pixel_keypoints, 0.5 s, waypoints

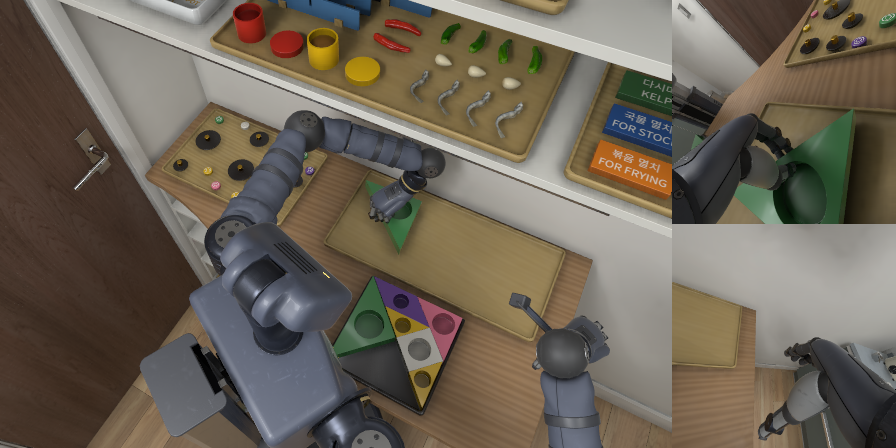R 425 233 971, 3 51 86, 84 -48 26, 96, tips 15 -12 123, 21 106 124, 4 106 125, -13 107 122, -28 104 102. L 129 -28 1390, 4 51 86, 94 -30 14, 7, tips 15 -35 124, 24 -57 125, 6 -57 125, -10 -40 59, -21 -40 53. Base. Camera 2043, -3 -51 -86

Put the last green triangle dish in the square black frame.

R746649499t500500500 L549435442550473447544477447t502479493i498508497m499510496r500499498l500499498 B500500500
